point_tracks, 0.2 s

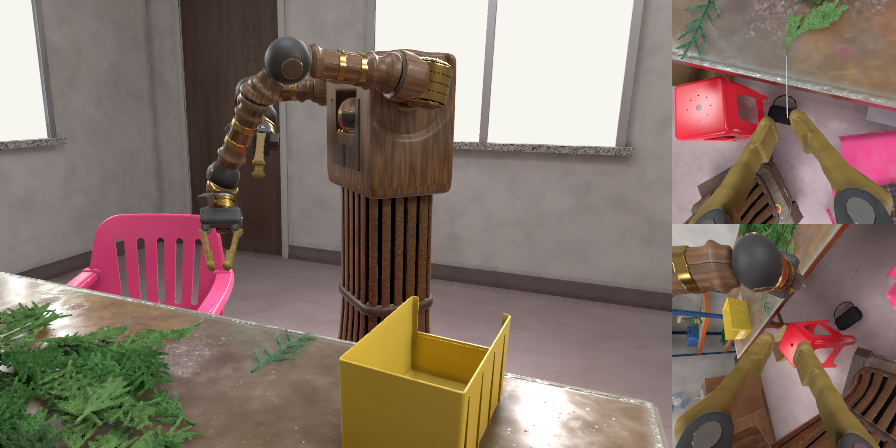R -194 -143 1307, 3 74 -67, -13 67 73, 24. L -248 84 1111, 4 93 -36, -100 1 -7, 16. Camera 417, 1 -97 -23
0: (260.8, 136.0, 1.388)
1: (257.8, 159.2, 1.291)
2: (257.5, 172.5, 1.323)
10: (220.7, 210.4, 1.154)
11: (209.6, 262.5, 1.109)
12: (226.8, 262.3, 1.112)

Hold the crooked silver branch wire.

0: (260.8, 135.9, 1.388)
1: (257.8, 159.2, 1.291)
2: (257.5, 172.5, 1.323)
10: (223.8, 228.8, 1.140)
11: (209.0, 282.0, 1.098)
12: (226.0, 282.4, 1.096)
